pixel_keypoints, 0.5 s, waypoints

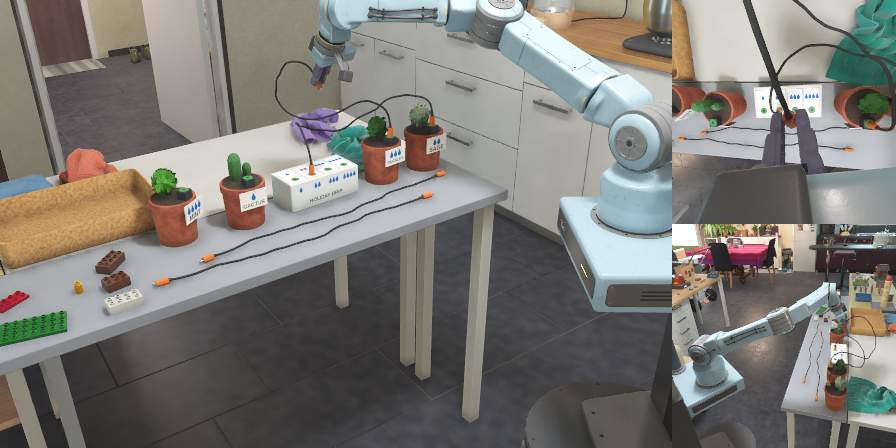R -45 -334 1575, -31 64 71, 73 -32 61, 12. Base. Camera 1484, -4 -89 -46

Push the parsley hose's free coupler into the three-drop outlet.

R523356524487381529493377524 B500500500
